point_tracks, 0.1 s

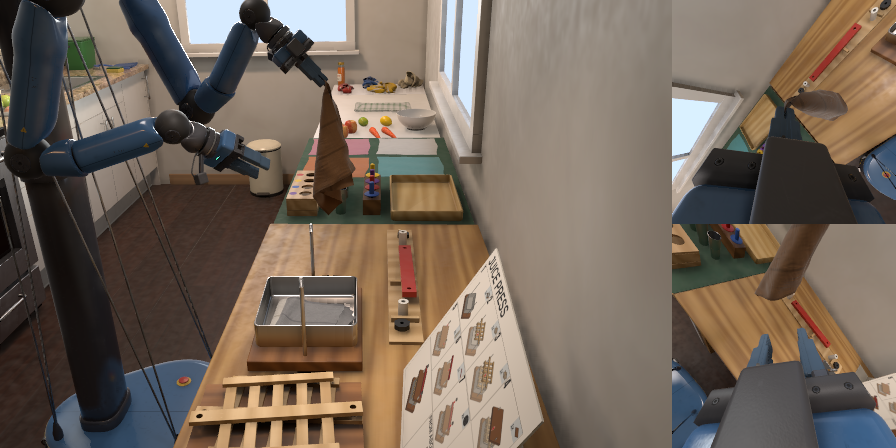R -182 -133 1419, 77 35 53, 63 -36 -68, 38. L -37 -357 1489, 71 68 18, -66 74 -15, 2. Base. Camera 709, -3 -92 -40
0: (213.5, 145.7, 1.355)
1: (251.5, 171.8, 1.439)
2: (264.9, 161.4, 1.399)
10: (284.9, 43.9, 1.468)
11: (317.2, 82.3, 1.488)
12: (323.0, 76.2, 1.491)
base: (0.000, 0.000, 0.000)

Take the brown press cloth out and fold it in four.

0: (210.3, 151.5, 1.361)
1: (250.3, 174.6, 1.444)
2: (262.3, 166.0, 1.400)
10: (285.1, 43.9, 1.467)
11: (317.9, 81.8, 1.484)
12: (322.9, 76.5, 1.490)
